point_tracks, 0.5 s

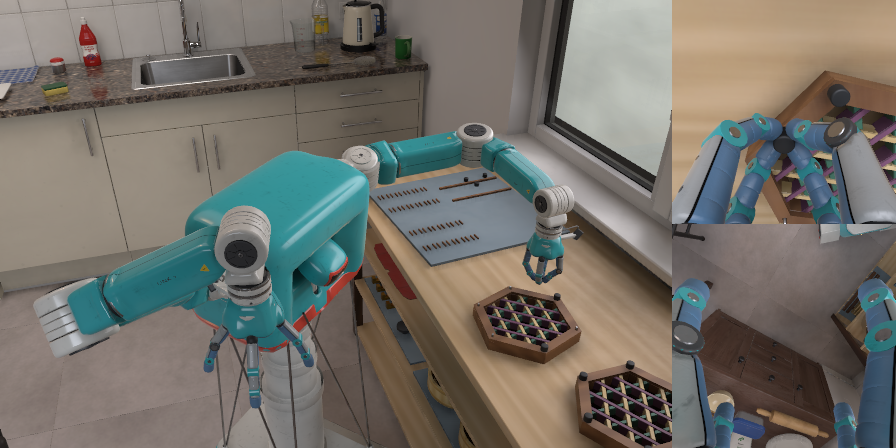R -113 203 899, 3 86 51, 100 -5 3, 126, tips 0 -73 123, 72 0 123, 0 72 123, -72 0 123. L 505 132 1515, 3 86 50, 89 21 -40, 10, tips 0 12 122, 11 0 123, 0 -12 122, -12 0 123. Base. Camera 974, -3 -86 -51
0: (249.8, 296.3, 0.837)
1: (207.8, 364.2, 0.897)
2: (307.6, 359.0, 0.900)
3: (0.000, -0.073, 0.123)
4: (0.072, 0.000, 0.123)
5: (0.000, 0.072, 0.123)
6: (-0.072, 0.000, 0.123)
10: (546.4, 234.9, 1.455)
11: (545.6, 277.8, 1.509)
12: (533.1, 274.9, 1.521)
13: (0.000, 0.012, 0.122)
14: (0.011, 0.000, 0.123)
15: (0.000, -0.012, 0.122)
16: (-0.012, 0.000, 0.123)
base: (0.000, 0.000, 0.000)

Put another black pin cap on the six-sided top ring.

0: (249.9, 296.5, 0.837)
1: (207.9, 364.4, 0.897)
2: (307.7, 359.2, 0.900)
10: (581.4, 264.8, 1.346)
11: (577.1, 309.9, 1.400)
12: (568.5, 306.6, 1.411)
13: (0.000, 0.003, 0.118)
14: (-0.002, 0.000, 0.116)
15: (0.000, 0.000, 0.116)
16: (0.001, 0.000, 0.116)
